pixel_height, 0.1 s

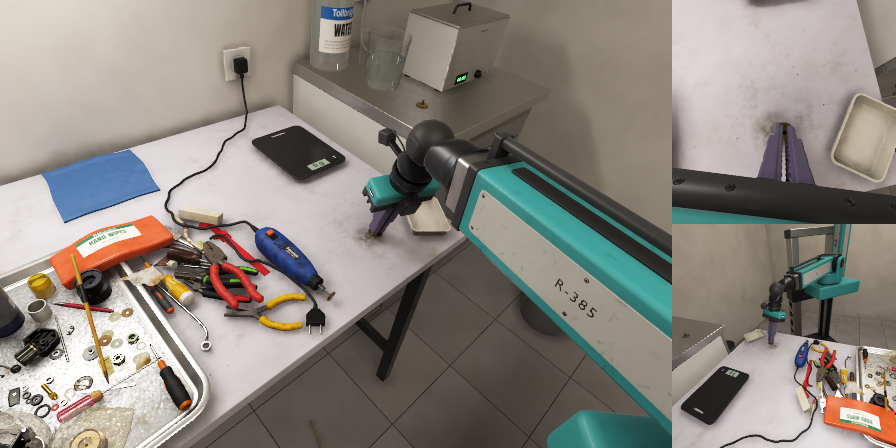R 140 556 602, -13 95 30, 92 0 39, 6. Camera 588, 6 68 73, 100 -9 0

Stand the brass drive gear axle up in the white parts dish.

R386214059500503500494
